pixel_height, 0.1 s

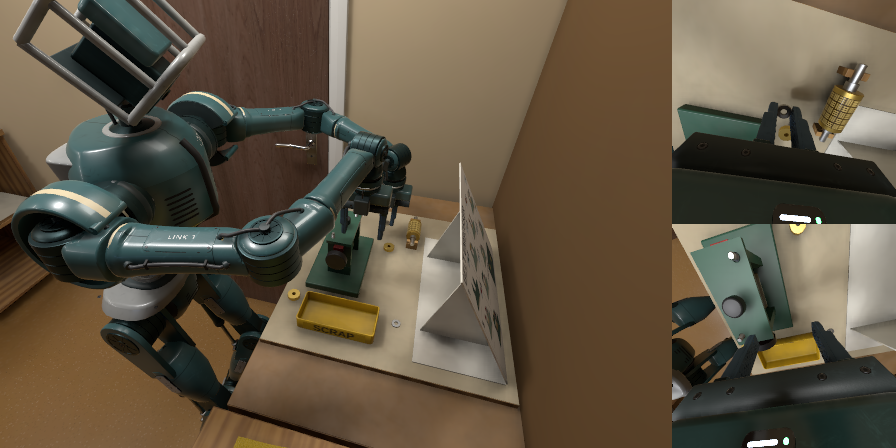R 71 527 634, 0 100 0, 96 0 -26, 74. L 164 644 824, -1 100 0, 97 0 -26, 18. Base. Camera 715, 1 63 78, 100 -2 0

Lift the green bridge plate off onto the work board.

R350213204500500500501 L386228033500500499491
